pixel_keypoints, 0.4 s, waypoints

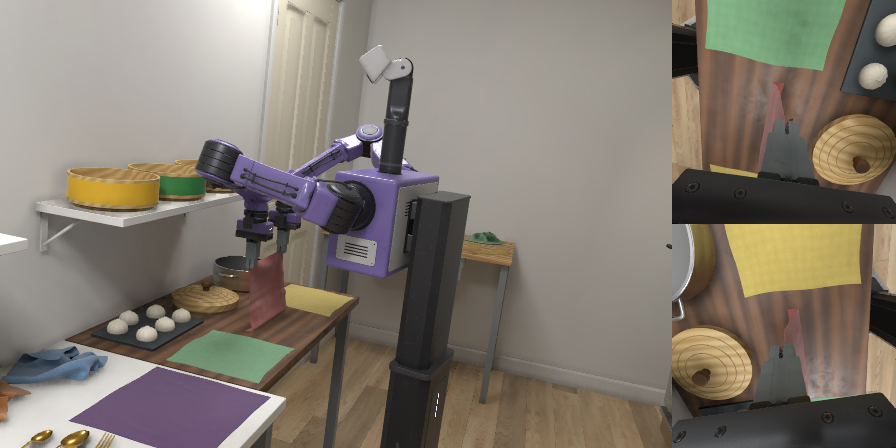R -172 80 1988, -12 98 18, 95 17 -27, 2. L -239 111 1781, -11 98 18, -95 -16 28, 2. Base. Camera 1457, 11 -98 -18

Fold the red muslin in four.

R449468498444523497447524499 L419481498414542497418543499
